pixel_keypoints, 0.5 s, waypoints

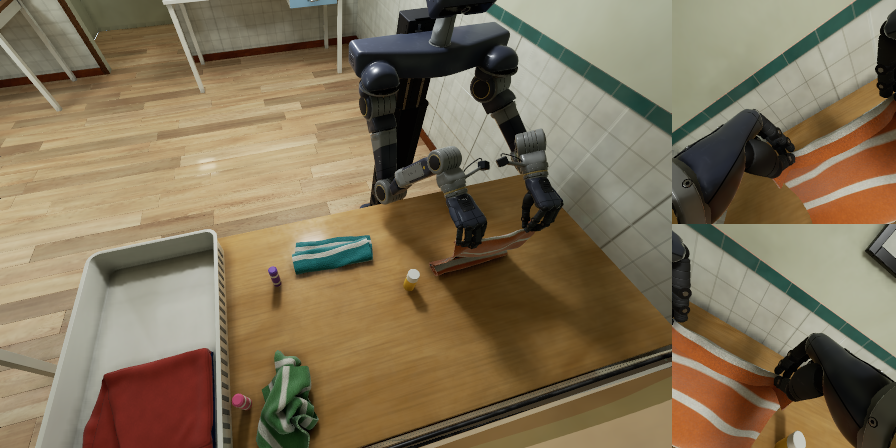R 378 46 831, 22 79 57, 24 52 -82, 1, tips 16 39 124, 21 55 127, 4 55 125, -12 47 121, -28 49 109. L 554 7 856, -2 84 54, -24 -53 82, 0, tips 16 -36 124, 23 -51 126, 5 -51 125, -12 -47 122, -28 -49 110. Base. Camera 1733, -1 -59 -80

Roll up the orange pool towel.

R640484490636535486639539494t503530485i498480490m501492495r500500500 L711459493692513491698518491t503468485i496520491m500509495r500500500l500499500
